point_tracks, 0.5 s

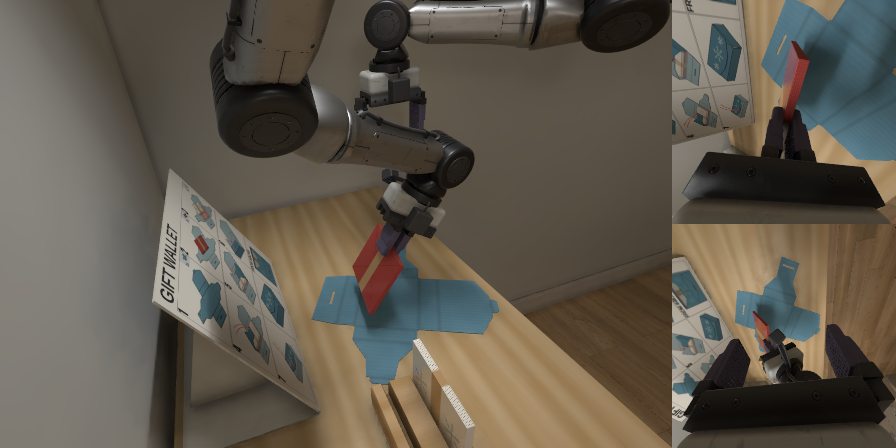R 101 -177 732, 9 87 49, 95 -23 23, 94. L 91 39 689, -44 82 36, 88 32 35, 7. Base. Camera 516, -9 -87 -49
0: (388.1, 58.0, 0.673)
1: (361.0, 132.9, 0.719)
2: (417.4, 122.2, 0.745)
10: (423.7, 186.8, 0.645)
11: (393.8, 247.8, 0.694)
12: (380.8, 243.1, 0.684)
base: (0.000, 0.000, 0.000)

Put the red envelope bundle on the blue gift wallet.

0: (388.1, 57.8, 0.673)
1: (361.0, 132.7, 0.719)
2: (417.4, 122.1, 0.745)
10: (429.4, 210.1, 0.657)
11: (393.9, 260.3, 0.721)
12: (382.7, 253.4, 0.718)
